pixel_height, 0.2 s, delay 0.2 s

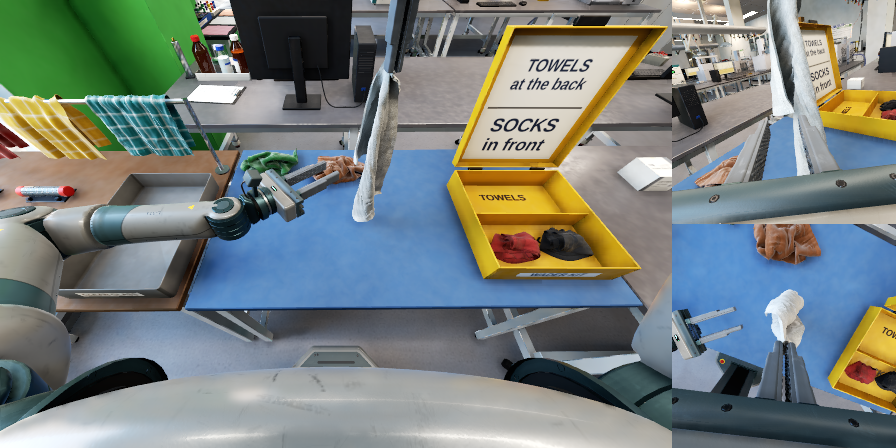R 108 167 488, 0 100 0, 97 0 26, 5. L -20 388 439, 76 8 64, 64 0 -77, 40. Base. Head 0 54. Camera 654, 0 81 58, 100 0 0

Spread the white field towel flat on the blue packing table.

R393062487500500500499 L336170269500475501500 B500500500
